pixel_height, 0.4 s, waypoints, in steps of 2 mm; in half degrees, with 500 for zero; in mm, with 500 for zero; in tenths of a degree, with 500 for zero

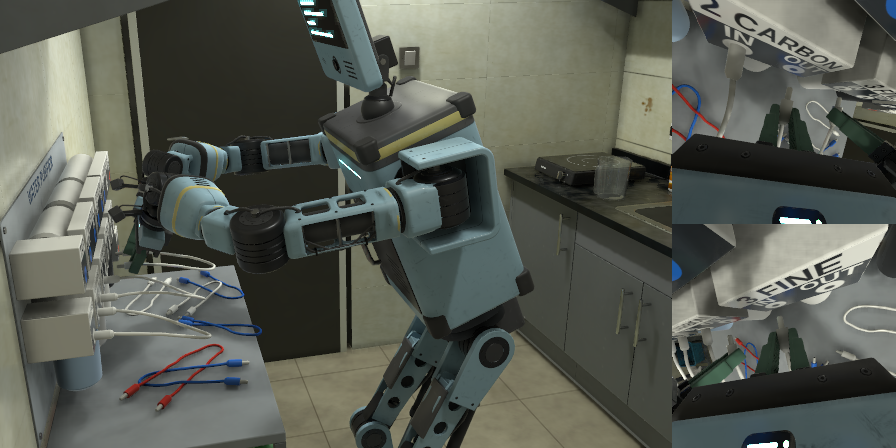R -486 547 1494, -35 84 -40, -23 34 91, 14. L -448 548 1402, -47 86 20, -24 -34 91, 14. Base. Camera 1532, 0 31 95, 100 1 0

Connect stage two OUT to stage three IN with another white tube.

R128248493500500500486 L130265491501500501486 B500500500
